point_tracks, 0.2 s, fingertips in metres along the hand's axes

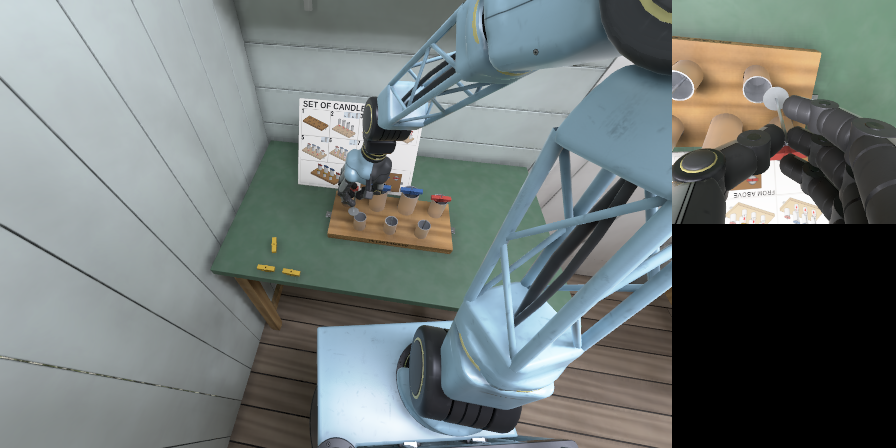R 59 -89 788, -15 43 89, -98 -17 -9, 0, tips 0 -11 175, 30 8 177, 0 12 178, -30 7 177. Base. Camera 746, 0 -58 -82
0: (366.0, 166.9, 0.681)
1: (358.8, 192.8, 0.789)
2: (352.0, 191.6, 0.787)
3 thumb: (0.000, -0.011, 0.175)
4 index: (0.030, 0.008, 0.177)
5 middle: (0.000, 0.012, 0.178)
6 ring: (-0.030, 0.007, 0.177)
base: (0.000, 0.000, 0.000)

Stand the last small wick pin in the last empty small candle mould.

0: (372.6, 169.4, 0.678)
1: (364.7, 195.3, 0.786)
2: (357.9, 194.0, 0.784)
3 thumb: (0.000, -0.008, 0.174)
5 middle: (0.000, 0.006, 0.176)
6 ring: (-0.030, 0.008, 0.177)
